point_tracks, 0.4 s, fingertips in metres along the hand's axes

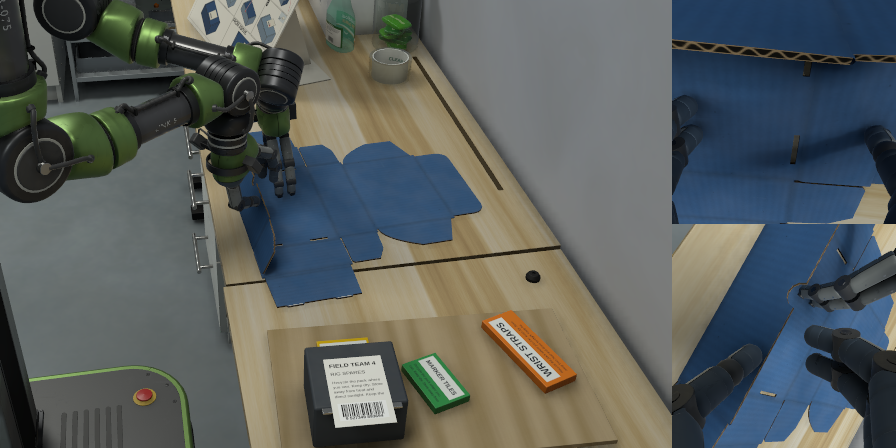R -126 -63 1485, 28 34 90, 43 -88 20, 31, tips 0 -25 146, 12 23 147, -12 23 147. L -110 -103 1652, 2 80 60, -28 -57 77, 120, tips 0 69 145, 12 -69 146, -12 -68 146. Base. Camera 922, 3 -80 -60
0: (231.3, 155.8, 1.377)
1: (252.3, 198.8, 1.480)
2: (266.0, 172.1, 1.490)
3 thumb: (0.000, -0.025, 0.146)
4 index: (0.012, 0.023, 0.147)
5 middle: (-0.012, 0.023, 0.147)
10: (271.6, 110.7, 1.580)
11: (267.1, 148.1, 1.706)
12: (284.4, 187.9, 1.598)
13 thumb: (0.000, 0.069, 0.145)
14 index: (0.012, -0.069, 0.146)
15 middle: (-0.012, -0.068, 0.146)
base: (0.000, 0.000, 0.000)

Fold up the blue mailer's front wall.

0: (224.8, 198.5, 1.301)
1: (232.3, 225.5, 1.417)
2: (234.4, 193.4, 1.423)
3 thumb: (0.000, -0.026, 0.146)
4 index: (0.012, 0.023, 0.146)
5 middle: (-0.012, 0.023, 0.146)
10: (270.7, 117.6, 1.584)
11: (266.3, 153.1, 1.711)
12: (283.0, 194.0, 1.607)
13 thumb: (0.000, 0.068, 0.146)
14 index: (0.012, -0.065, 0.149)
15 middle: (-0.012, -0.069, 0.146)
